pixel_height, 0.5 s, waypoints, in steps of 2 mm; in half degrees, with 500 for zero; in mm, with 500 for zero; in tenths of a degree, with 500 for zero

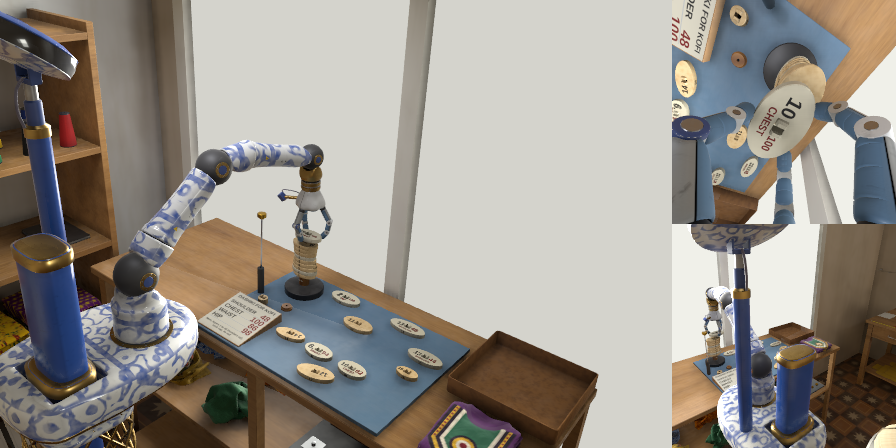R -42 878 1781, 1 100 0, 64 -1 77, 66, tips 0 -41 147, 36 20 147, -34 20 146. Base. Camera 1960, 2 43 90, 100 -4 0

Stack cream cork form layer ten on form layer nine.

R309232539501500500485t500507499i493494498m506495499 B500500500
